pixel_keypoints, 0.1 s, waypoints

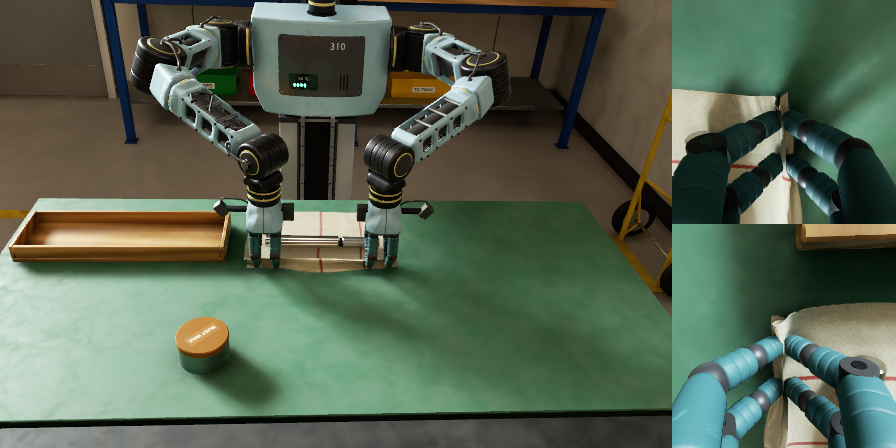R -134 66 1131, -4 83 56, -4 -56 83, 0, tips 18 -7 131, 19 7 132, -19 7 132, -19 -8 132. L 83 69 1141, -4 83 55, 4 56 -83, 0, tips 19 6 132, 19 -9 132, -19 -6 132, -19 8 132. Base. Camera 706, 4 -83 -56

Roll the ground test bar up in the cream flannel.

R428449501430533500430525500t500532477i500456461m500456460r500544461 L547450500542536498541524502t500467476i500545460m500544460r500455460 B500500500
